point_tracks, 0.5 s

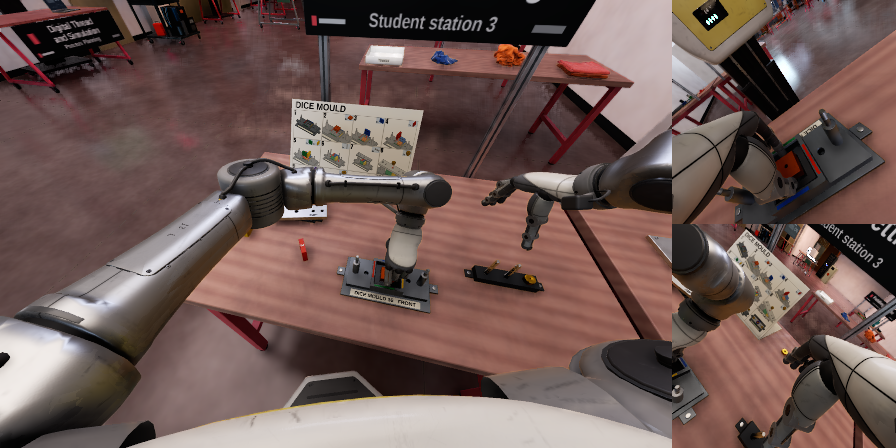R 361 -7 475, 0 65 76, -10 -76 64, 104, tips 9 -10 133, 25 112 135, 7 113 135, -11 113 131. L 139 128 593, -1 63 77, 23 -75 62, 19, tips 15 -27 134, 16 -77 135, 7 -48 70, -11 -46 62. Base. Camera 580, 0 -64 -77
0: (545.6, 173.8, 0.384)
1: (523.9, 243.6, 0.436)
2: (489.2, 199.6, 0.515)
3: (0.009, -0.010, 0.133)
4: (0.025, 0.112, 0.135)
5: (0.007, 0.113, 0.135)
6: (-0.011, 0.113, 0.131)
10: (397.6, 246.2, 0.500)
11: (388.0, 264.9, 0.605)
12: (386.7, 278.0, 0.581)
13: (0.015, -0.027, 0.134)
14: (0.016, -0.077, 0.135)
15: (0.007, -0.048, 0.070)
16: (-0.011, -0.046, 0.062)
base: (0.000, 0.000, 0.000)

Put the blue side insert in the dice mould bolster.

0: (545.6, 173.8, 0.383)
1: (524.0, 243.6, 0.435)
2: (489.3, 199.5, 0.515)
10: (398.7, 243.4, 0.490)
11: (388.8, 262.5, 0.596)
12: (387.5, 276.6, 0.570)
13: (0.015, -0.024, 0.134)
15: (0.007, -0.047, 0.077)
16: (-0.010, -0.044, 0.069)
